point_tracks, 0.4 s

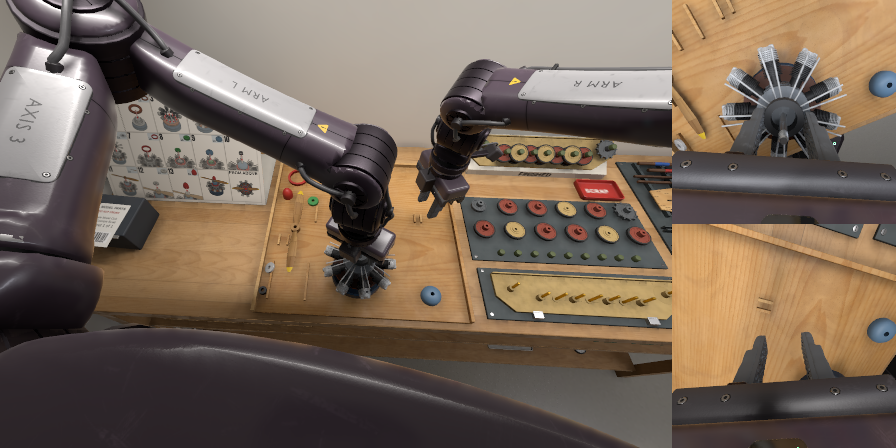R 205 -42 650, 0 53 85, 29 81 -51, 37. L 50 58 586, 9 41 91, 84 45 -28, 42. Base. Head 13 58. Camera 650, 0 -53 -85
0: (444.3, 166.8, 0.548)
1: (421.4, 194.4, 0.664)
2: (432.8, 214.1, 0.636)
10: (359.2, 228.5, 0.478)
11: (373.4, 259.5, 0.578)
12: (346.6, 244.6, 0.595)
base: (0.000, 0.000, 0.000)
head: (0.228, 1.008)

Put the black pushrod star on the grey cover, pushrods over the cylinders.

0: (444.4, 166.8, 0.548)
1: (421.5, 194.3, 0.664)
2: (432.9, 214.1, 0.636)
10: (358.0, 229.2, 0.480)
11: (369.1, 258.2, 0.582)
12: (348.6, 246.8, 0.595)
